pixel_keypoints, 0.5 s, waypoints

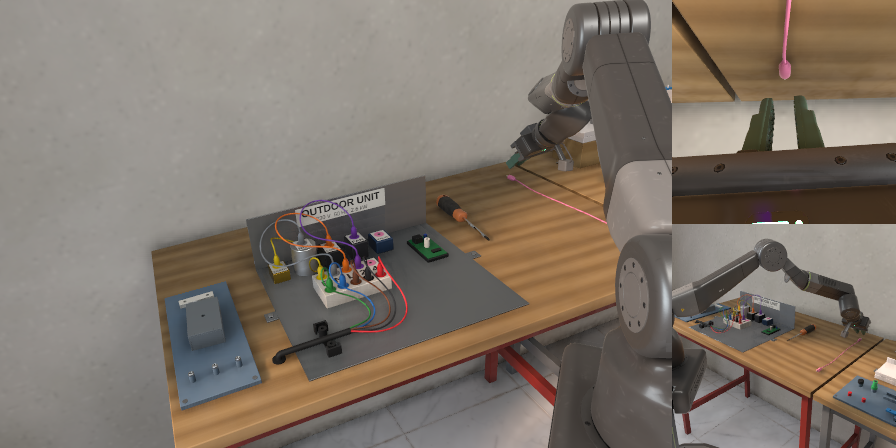R 460 -159 1305, -22 35 91, -89 30 -34, 19. Base. Camera 1333, -10 -88 -46

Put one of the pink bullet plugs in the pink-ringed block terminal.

R701394514681424513668429514 B500500500
